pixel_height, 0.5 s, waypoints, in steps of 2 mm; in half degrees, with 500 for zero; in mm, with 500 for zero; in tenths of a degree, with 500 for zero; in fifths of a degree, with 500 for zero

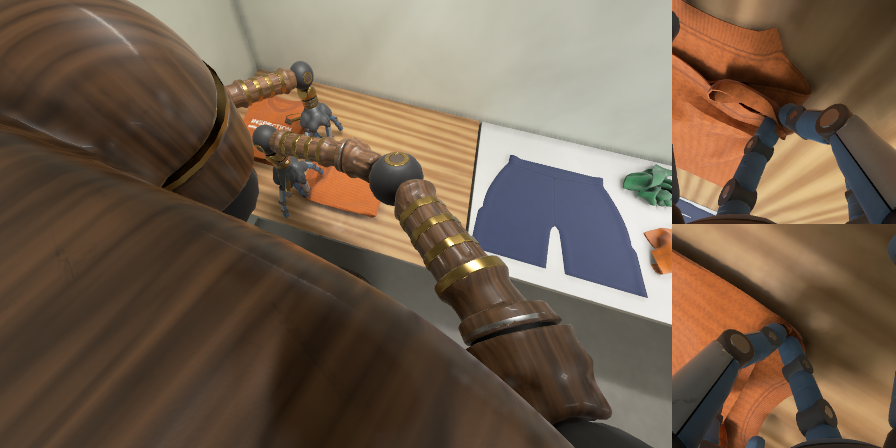R -129 813 423, 27 96 -12, -77 29 57, 0, tips 0 -11 182, 116 0 177, 0 6 182, -115 0 177. L -49 815 662, 24 95 -22, -76 32 56, 0, tips 0 7 179, 116 0 177, 2 -12 180, -116 0 177. Base. Head 38 70. Camera 1657, 0 94 33, 100 0 0

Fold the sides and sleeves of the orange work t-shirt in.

R302190421t500531479i500500500m500458471r500500500 L322143420t500476483i500500500m498538471r499500499 B500500500
